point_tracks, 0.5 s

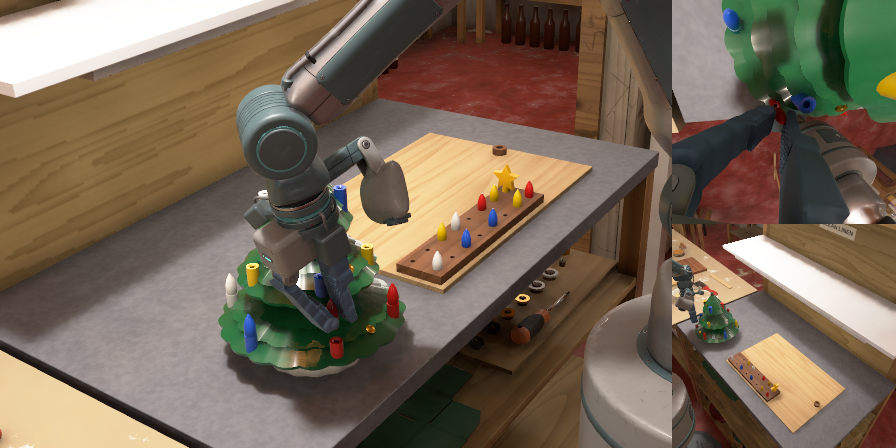R 5 100 1086, 26 78 57, 74 -54 39, 12. Camera 690, -6 -89 -45
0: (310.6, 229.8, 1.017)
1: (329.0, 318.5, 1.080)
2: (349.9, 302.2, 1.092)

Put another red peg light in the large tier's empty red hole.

0: (311.6, 229.2, 1.018)
1: (331.2, 317.0, 1.081)
2: (349.8, 302.5, 1.092)
